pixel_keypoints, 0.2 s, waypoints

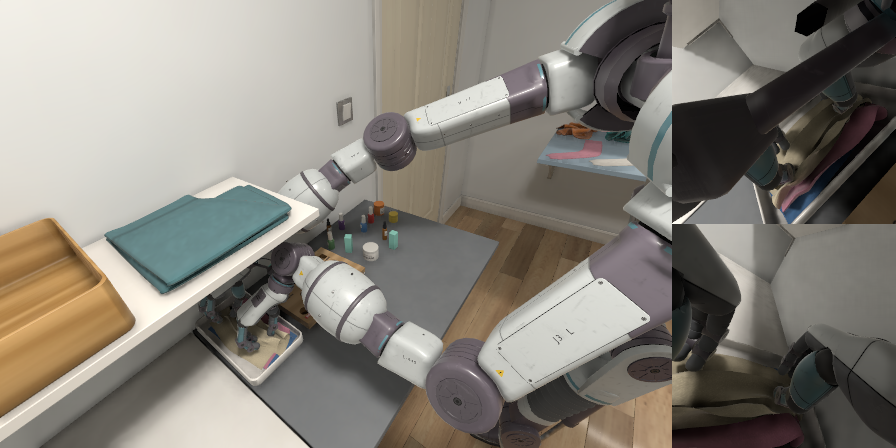R -325 266 925, -10 88 46, -87 15 -47, 24, tips 22 37 152, 30 79 154, 6 84 154. L -199 302 850, 6 84 54, 83 -35 44, 27, tips 22 -36 152, 30 -81 154, 6 -85 154. Base. Camera 755, -9 -82 -57

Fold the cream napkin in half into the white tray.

R388587504399629507381638502t499495501i500504501m500499501 L417620503433661501420672506t500491498i500506499m500504499
